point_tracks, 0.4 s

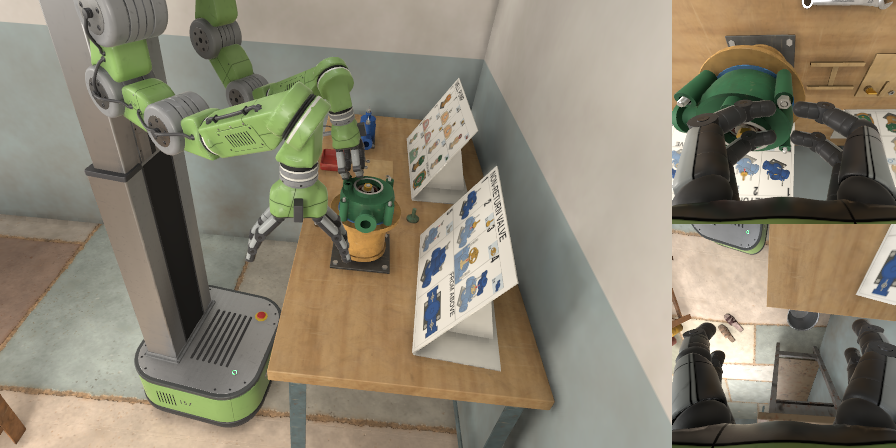R -65 47 787, -5 79 61, 100 1 7, 126, tips 18 -82 142, 18 82 142, -18 82 142, -18 -82 142. L 50 -132 1162, 22 79 58, 13 -61 78, 16, tips 19 16 130, 18 -16 131, -18 -16 130, -18 16 131. Base. Camera 836, 5 -78 -62
0: (297.9, 193.0, 0.713)
1: (255.8, 249.3, 0.782)
2: (339.3, 250.0, 0.792)
3: (0.018, -0.082, 0.142)
4: (0.018, 0.082, 0.142)
5: (-0.018, 0.082, 0.142)
6: (-0.018, -0.082, 0.142)
10: (344.5, 130.4, 1.093)
11: (354.9, 168.7, 1.176)
12: (353.5, 176.0, 1.148)
13: (0.019, 0.016, 0.130)
14: (0.018, -0.016, 0.131)
15: (-0.018, -0.016, 0.130)
16: (-0.018, 0.016, 0.131)
base: (0.000, 0.000, 0.000)

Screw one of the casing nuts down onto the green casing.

0: (298.1, 193.1, 0.713)
1: (255.9, 249.4, 0.782)
2: (339.4, 250.1, 0.792)
3: (0.018, -0.083, 0.141)
10: (346.3, 133.9, 1.084)
11: (347.4, 167.4, 1.184)
12: (356.6, 172.3, 1.167)
13: (0.019, 0.013, 0.131)
14: (0.018, -0.013, 0.131)
15: (-0.018, -0.013, 0.130)
16: (-0.018, 0.013, 0.131)
